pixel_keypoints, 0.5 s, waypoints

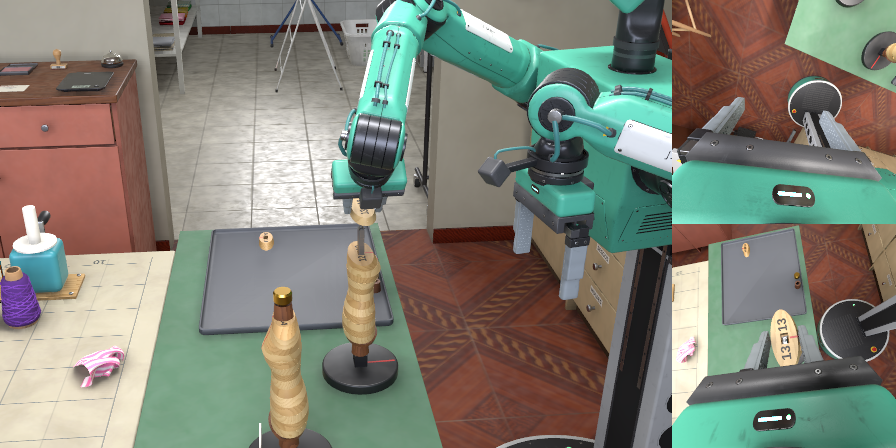R 45 -32 1330, -6 41 91, 99 -6 9, 41. L 260 51 1003, 1 90 44, -26 -42 87, 110. Base. Camera 1714, -1 -90 -44

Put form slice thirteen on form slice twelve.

R531430505511481505537479504 L716429499 B500500500
